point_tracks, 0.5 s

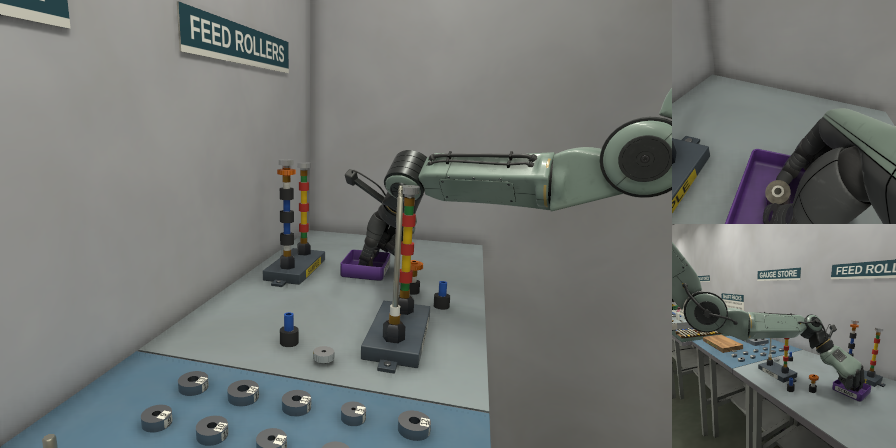R 70 74 1021, -40 84 38, 42 -21 89, 12, tips 20 33 148, 21 75 150, 9 54 76, -13 51 67. Base. Camera 338, 2 -97 -23
0: (392.2, 210.2, 0.976)
1: (364.8, 259.6, 1.007)
2: (370.1, 255.6, 1.036)
3: (0.020, 0.033, 0.148)
4: (0.021, 0.075, 0.150)
5: (0.009, 0.054, 0.076)
6: (-0.013, 0.051, 0.067)
base: (0.000, 0.000, 0.000)

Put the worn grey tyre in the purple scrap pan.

0: (392.2, 212.1, 0.977)
1: (365.7, 260.5, 1.014)
2: (369.1, 258.0, 1.031)
3: (0.021, 0.041, 0.147)
4: (0.022, 0.067, 0.148)
5: (0.009, 0.053, 0.076)
6: (-0.013, 0.051, 0.068)
